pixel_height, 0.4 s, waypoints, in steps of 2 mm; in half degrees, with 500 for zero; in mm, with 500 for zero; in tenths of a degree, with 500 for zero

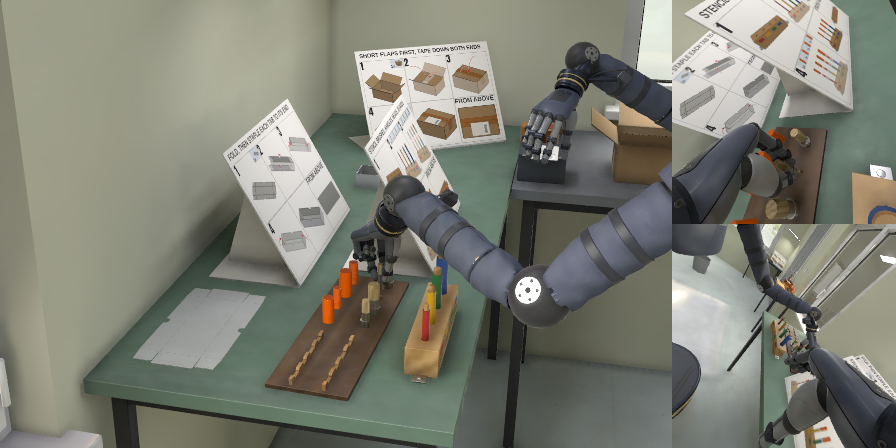R 443 595 1801, -12 98 -16, -58 -21 -79, 96, tips 15 -12 123, 21 106 124, 4 106 125, -13 107 122, -28 104 102. L 87 756 1578, 0 100 0, 42 0 -91, 4, tips 15 -35 125, 24 -53 126, 6 -56 126, -10 -41 60, -21 -40 54. Base. Camera 1618, 0 38 92, 100 0 0

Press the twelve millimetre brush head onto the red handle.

R553154512 L393260460500500500496t500498500i500501499m500502499r500500502l500500502 B500500500
